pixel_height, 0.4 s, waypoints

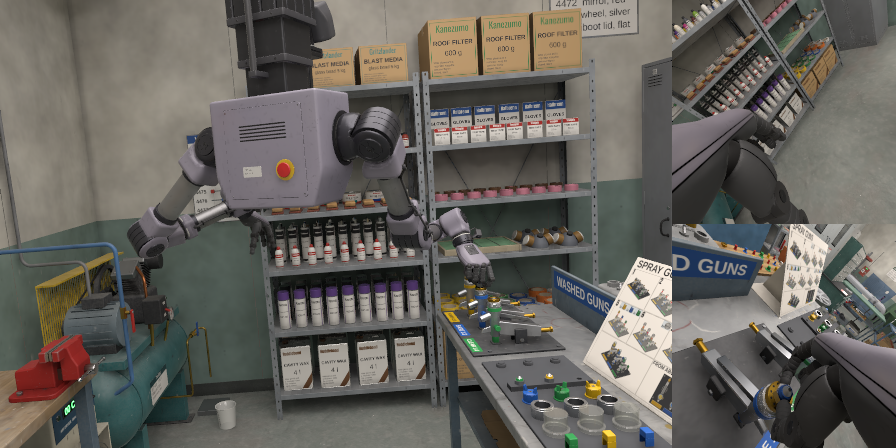R 410 444 1640, -1 100 3, 36 3 -93, 6, tips 15 31 108, 22 60 109, 5 45 63, -12 43 56, -28 40 51. L -277 300 1836, 0 100 0, -43 0 -90, 96, tips 15 12 123, 26 -105 124, 5 -106 125, -16 -106 122, -40 -102 103. Base. Camera 583, -1 13 99, 100 8 0

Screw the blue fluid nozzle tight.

R479286140499484500502t500499500i500501500m500500501r500499501l500500500 L261247283 B500500500
